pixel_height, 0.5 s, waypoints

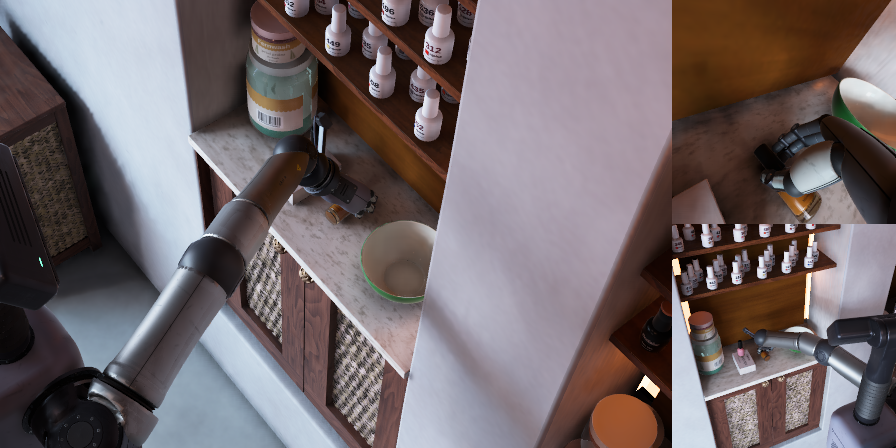R 79 1567 1114, 7 90 42, 88 14 -45, 18, tips 12 21 105, 20 55 105, 6 49 106, -8 34 55. Camera 1587, 2 83 56, 100 -3 0

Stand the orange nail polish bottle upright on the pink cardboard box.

R355195031503497504482t502520494i499491498m499492495r500500497
